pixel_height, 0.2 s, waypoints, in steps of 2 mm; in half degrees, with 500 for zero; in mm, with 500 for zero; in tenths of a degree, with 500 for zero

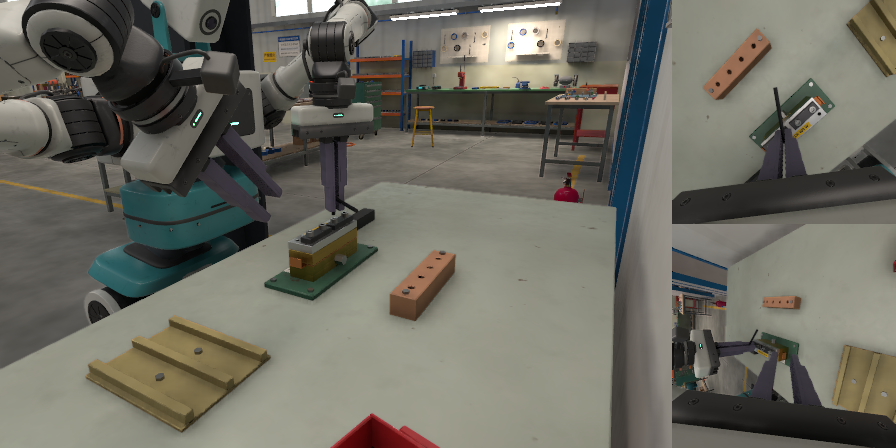R -91 143 509, 37 71 60, -39 70 -60, 23. L -8 214 735, -1 100 0, -92 0 -40, 5. Base. Camera 1137, -1 33 95, 100 3 0

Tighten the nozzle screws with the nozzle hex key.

L330203462495485495495 B500500500
